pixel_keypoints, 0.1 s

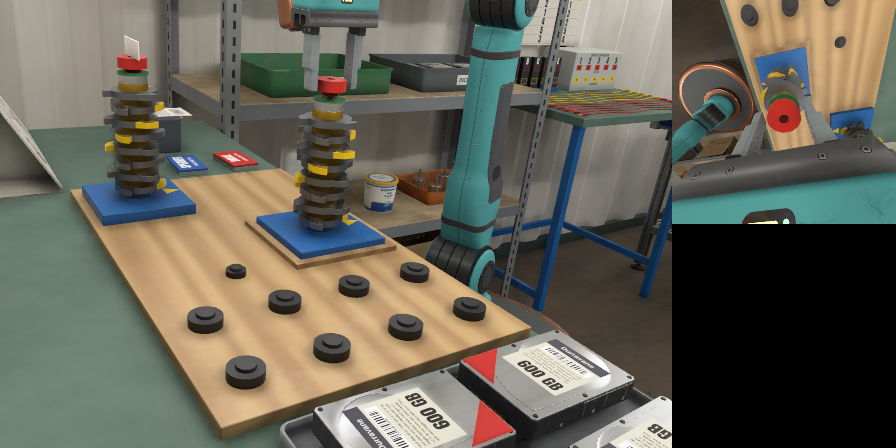R -7 -199 865, -8 92 38, -83 16 -54, 54. Camera 1255, 8 -92 -38

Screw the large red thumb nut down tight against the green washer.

R501150500503280514484290485
